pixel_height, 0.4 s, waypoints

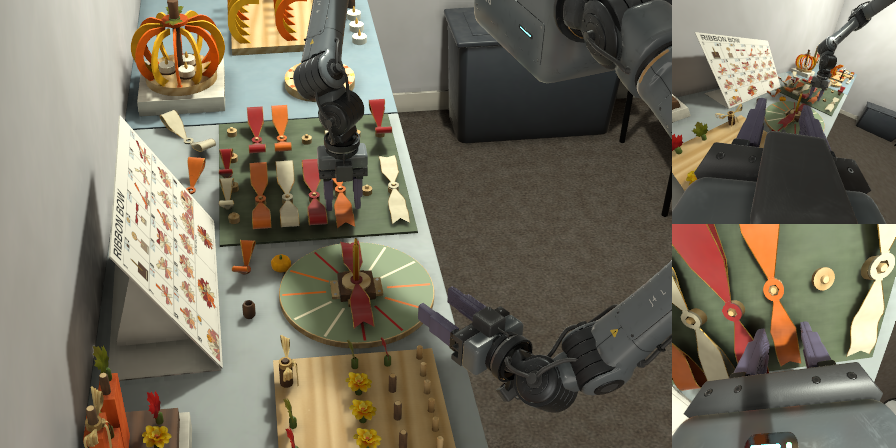R -7 1230 1712, 0 100 0, 100 0 9, 46. L 137 1034 1168, -62 1 78, 78 1 62, 49. Base. Camera 1255, -1 60 80, 100 2 0

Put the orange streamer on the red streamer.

R342204017500500500500 L440305221500500500500 B500500500
